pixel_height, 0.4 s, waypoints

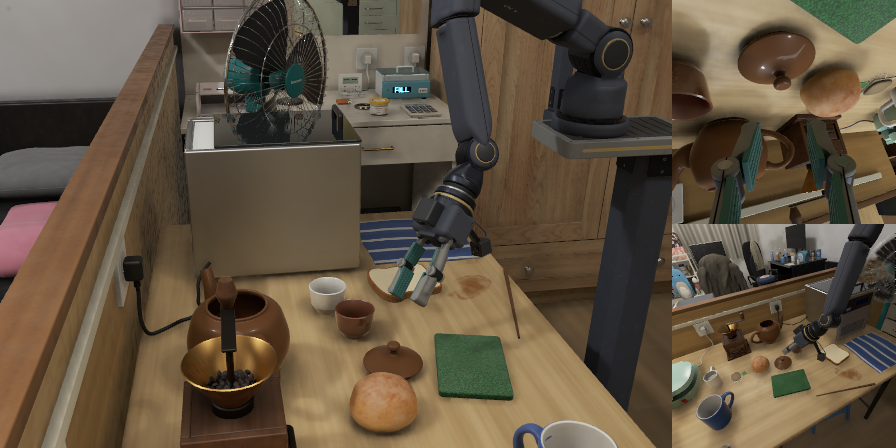R 107 475 876, -46 73 -51, 59 -18 -78, 36. Camera 582, 0 39 92, 100 0 0

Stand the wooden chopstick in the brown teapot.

R426274105470539460493
